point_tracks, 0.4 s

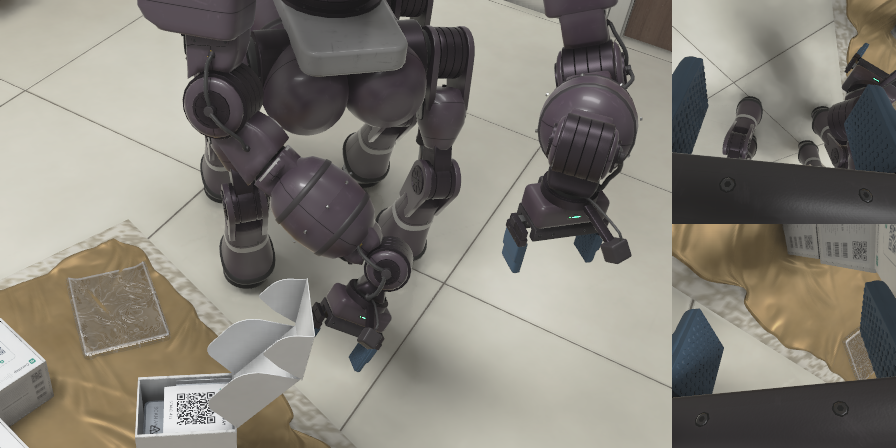R -9 198 1423, -51 80 32, -82 -35 -45, 94. L 279 36 1186, -7 73 68, -97 12 -23, 94. Camera 1402, 7 -73 -68
0: (369.5, 289.8, 1.384)
1: (358.9, 359.0, 1.448)
2: (299.1, 338.3, 1.397)
10: (570.9, 180.9, 1.104)
11: (507.9, 256.1, 1.173)
12: (587.1, 245.0, 1.199)

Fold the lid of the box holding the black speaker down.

0: (363.7, 286.2, 1.376)
1: (354.2, 355.9, 1.440)
2: (293.4, 335.4, 1.390)
10: (570.6, 181.2, 1.104)
11: (507.7, 256.2, 1.173)
12: (586.8, 245.2, 1.199)
